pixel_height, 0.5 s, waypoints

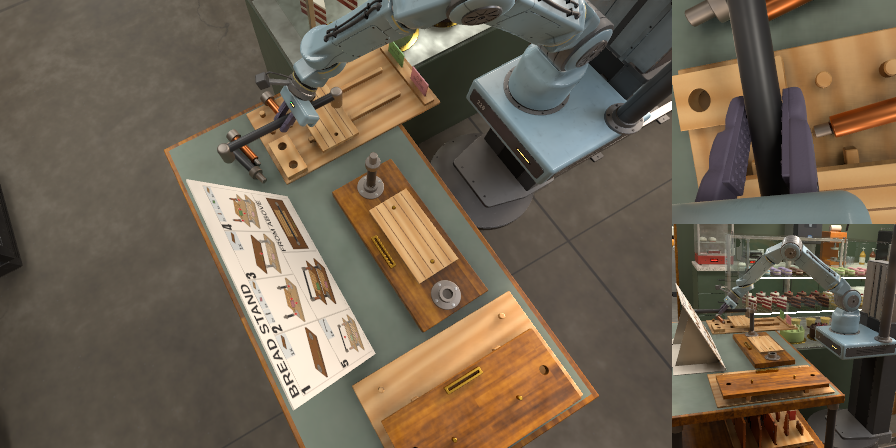R -172 762 521, -61 73 -32, -50 -3 87, 20. Base. Camera 853, -5 95 32, 100 5 0

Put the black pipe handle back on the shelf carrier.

R327121197508476495480 B500500500
